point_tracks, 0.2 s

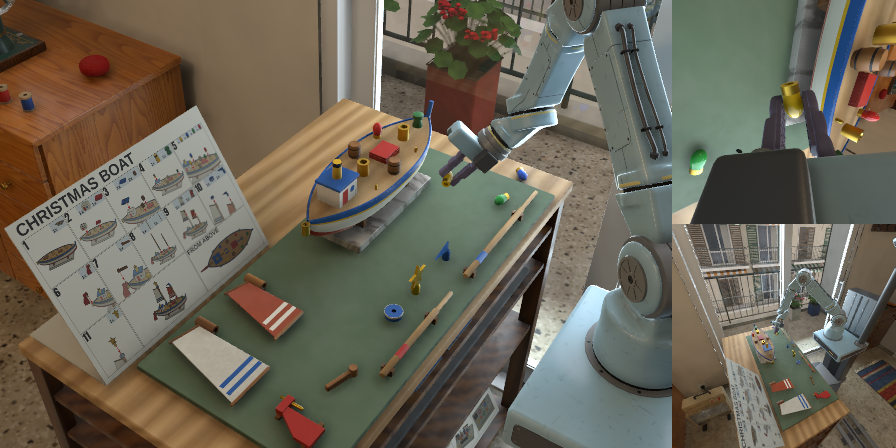R 226 -89 1564, -68 60 42, -73 -59 -34, 18. Base. Camera 1054, 0 -76 -65
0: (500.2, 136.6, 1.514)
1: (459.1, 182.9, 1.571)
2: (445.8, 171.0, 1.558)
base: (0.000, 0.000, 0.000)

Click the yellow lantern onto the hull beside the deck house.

0: (493.6, 139.3, 1.501)
1: (445.4, 177.6, 1.560)
2: (436.8, 169.7, 1.544)
